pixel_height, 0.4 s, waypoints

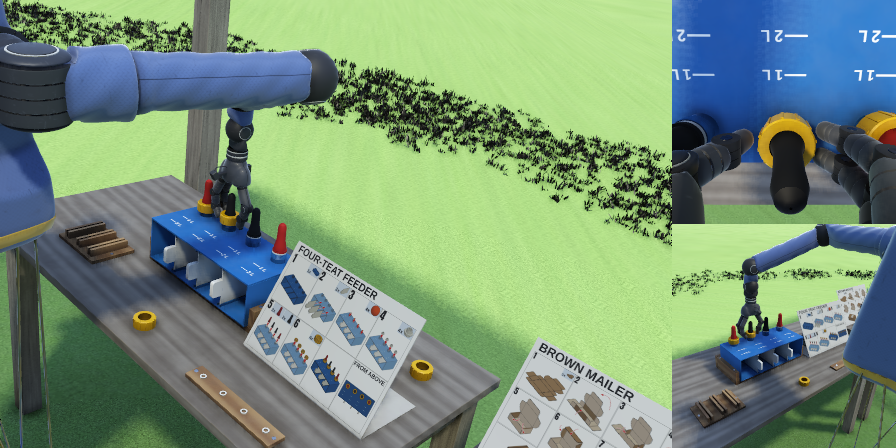R -174 904 1871, 0 100 0, -67 0 74, 64, tips 0 -44 177, 15 43 178, -15 43 178. Base. Camera 1093, 6 43 90, 99 -14 0

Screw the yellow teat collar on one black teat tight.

R230214190500407500501t500499500i500500500m500501500 B500500500
